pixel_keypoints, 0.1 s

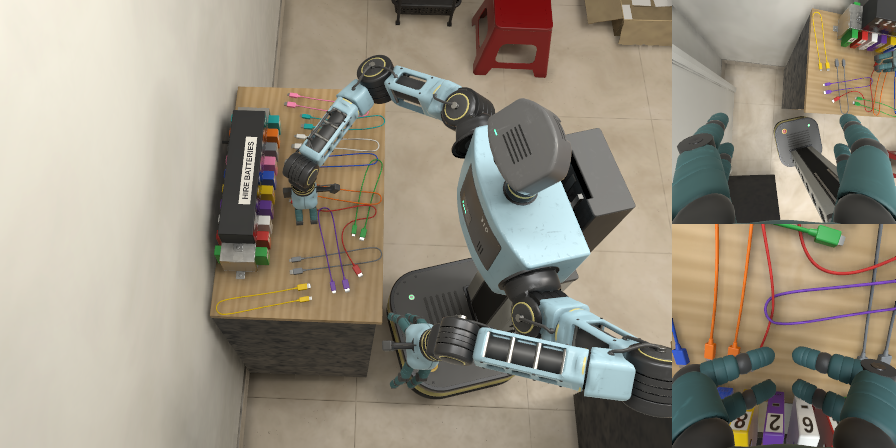R -79 -40 1741, 2 40 92, 7 91 -40, 14, tips 19 -15 109, 19 15 109, -19 16 109, -19 -16 109. L 132 251 1287, -32 24 91, -1 -97 25, 112, tips 19 66 131, 19 -66 131, -19 -66 131, -19 66 131. Base. Camera 2435, -1 -40 -92

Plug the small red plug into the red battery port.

R456431508462451508457471507t500500501i500500500m500500500r500500500 L592679500 B500500500
